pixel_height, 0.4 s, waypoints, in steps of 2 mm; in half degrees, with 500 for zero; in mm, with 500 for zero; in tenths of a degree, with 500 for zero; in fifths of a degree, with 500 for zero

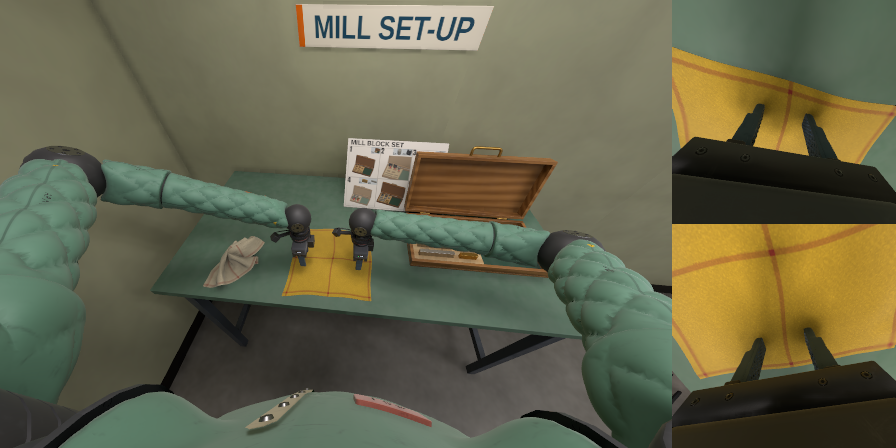R 84 712 469, 0 100 0, 6 0 100, 55. L -121 713 484, 0 100 0, 6 0 100, 54. Base. Head 3 47. Camera 1586, 0 74 67, 100 0 0

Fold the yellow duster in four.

R357259435500500500499 L303256435500500500500 B500501500 E501499
